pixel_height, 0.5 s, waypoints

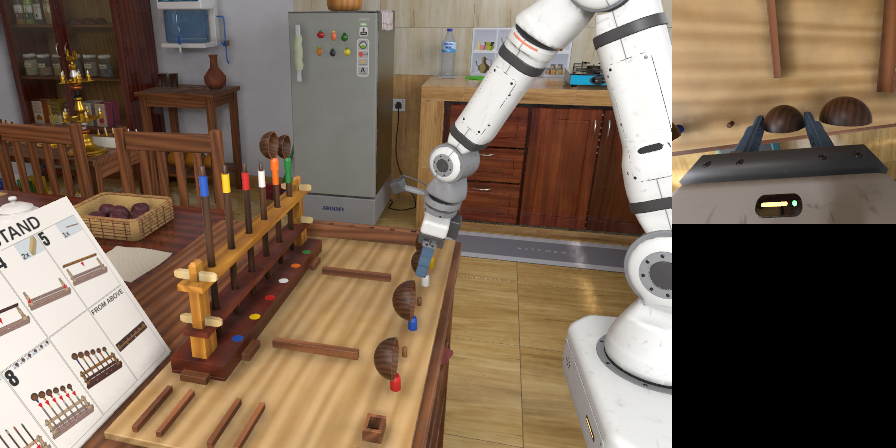R 169 479 1020, -17 97 19, 26 -14 95, 56. Base. Camera 542, 0 36 93, 100 1 0

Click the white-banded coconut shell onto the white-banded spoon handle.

R418244100500500500490 B500500500
